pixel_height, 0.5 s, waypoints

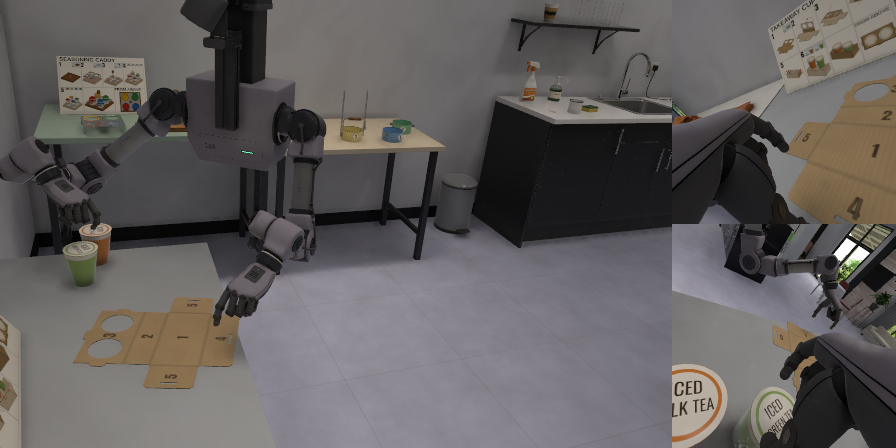R -633 698 1377, 6 100 -3, 94 -7 -32, 39, tips 16 9 118, 24 83 119, 5 44 75, -11 40 66, -27 37 59. L -174 763 1098, -20 97 -11, 51 21 83, 54, tips 15 1 124, 25 -92 125, 5 -44 75, -11 -40 66, -27 -37 60. Base. Camera 855, 4 42 91, 100 -9 0

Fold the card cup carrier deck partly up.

R071242163497509499487t500508490i500493491m500500500r500500501l500500501 L190333052533519504496t500496500i501500501m500500499r500500500l500499500 B500500500
